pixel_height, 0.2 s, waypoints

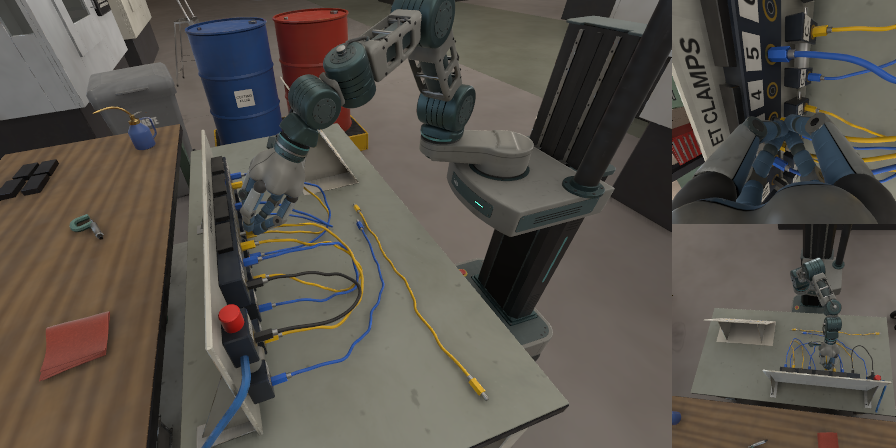R -189 413 504, -54 82 -18, 78 41 -48, 0, tips 0 -4 157, 14 0 160, 0 13 160, -11 0 158. Base. Camera 632, -4 65 76, 100 6 0

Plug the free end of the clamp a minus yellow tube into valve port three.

R254220221499500501500t500525482i455500465m500456465r539500469 B500500500
